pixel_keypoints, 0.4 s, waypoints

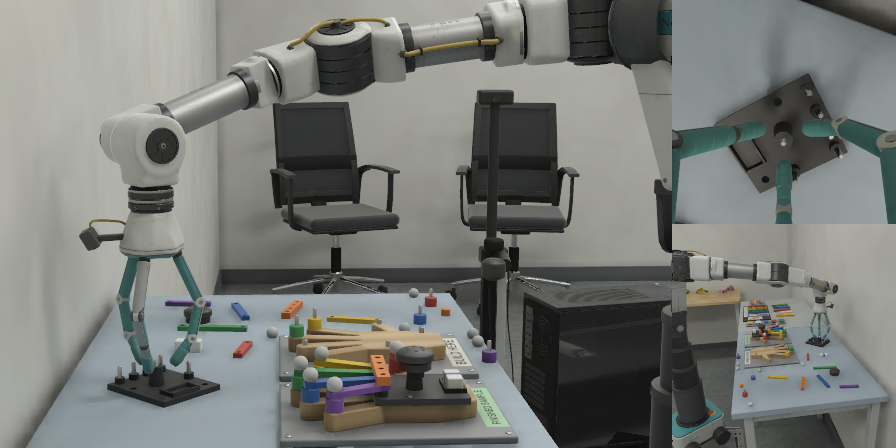R -244 182 1456, 0 99 16, 15 -16 98, 39, tips 0 -26 199, 22 13 200, -23 13 200. Base. Camera 458, 0 -99 -16

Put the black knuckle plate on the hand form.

R318596502314736501326715504i500500500m500500500 B500500500
